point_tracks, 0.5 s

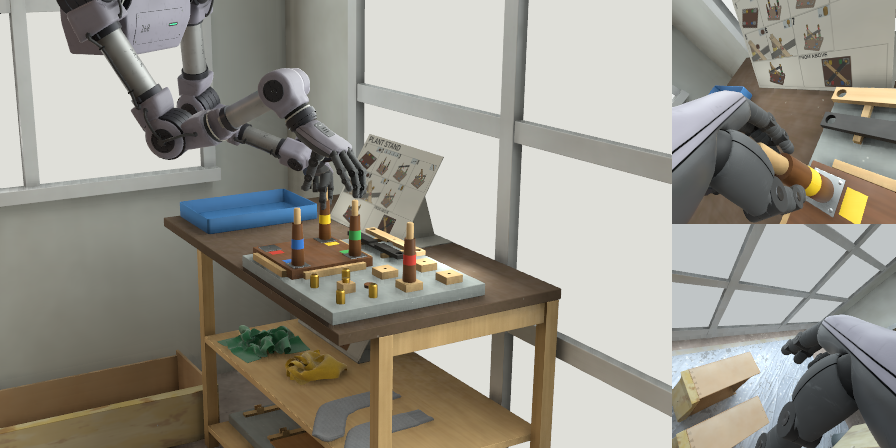R -5 -73 2068, 0 96 27, 93 9 -35, 96, tips 15 -12 123, 26 105 124, 5 106 125, -16 106 122, -40 102 103. L -31 -59 2876, 1 97 25, -16 25 -96, 34, tips 15 -22 124, 23 -71 126, 5 -71 125, -11 -40 66, -27 -38 59. Base. Camera 1716, 0 -96 -27
0: (332.0, 127.1, 2.036)
1: (305.4, 184.3, 2.088)
2: (359.6, 189.0, 2.047)
3: (0.015, -0.012, 0.123)
4: (0.026, 0.105, 0.124)
5: (0.005, 0.106, 0.125)
6: (-0.016, 0.106, 0.122)
7: (-0.040, 0.102, 0.103)
10: (323.3, 159.2, 2.845)
11: (322.4, 204.0, 2.850)
12: (325.6, 199.5, 2.901)
13: (0.015, -0.022, 0.124)
14: (0.023, -0.071, 0.126)
15: (0.005, -0.071, 0.125)
16: (-0.011, -0.040, 0.066)
17: (-0.027, -0.038, 0.059)
base: (0.000, 0.000, 0.000)

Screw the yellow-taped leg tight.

0: (332.1, 127.3, 2.036)
1: (305.5, 184.4, 2.088)
2: (359.7, 189.1, 2.048)
10: (323.3, 159.0, 2.843)
11: (328.6, 203.4, 2.853)
12: (319.0, 199.4, 2.898)
14: (0.022, -0.071, 0.126)
15: (0.005, -0.070, 0.125)
17: (-0.027, -0.038, 0.058)
